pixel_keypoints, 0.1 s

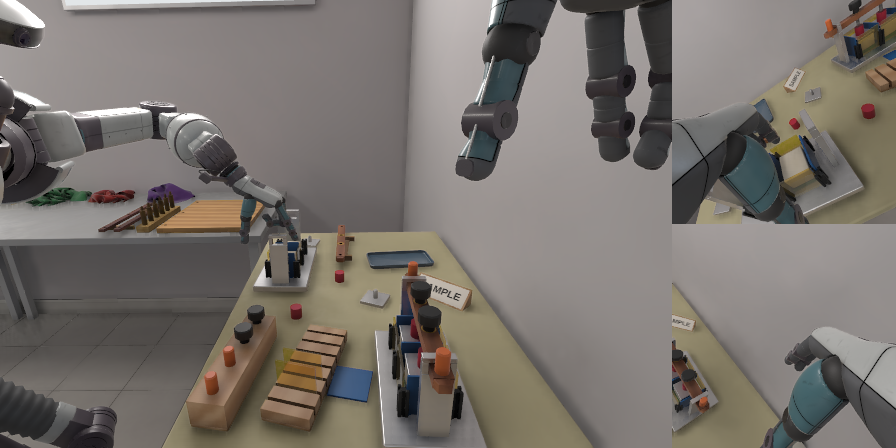R 153 -53 243, 2 95 32, 93 -14 35, 119, tips 21 -14 152, 30 130 154, 6 130 155. L -180 33 965, 6 94 32, -100 6 3, 79, tips 21 9 153, 21 -127 153, 9 -54 93. Base. Camera 461, -2 -95 -32

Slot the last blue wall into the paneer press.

R762103499t500500500i500500500m500500500 L428443484417509482449506486t500490500i500509501m500500500 B500500500
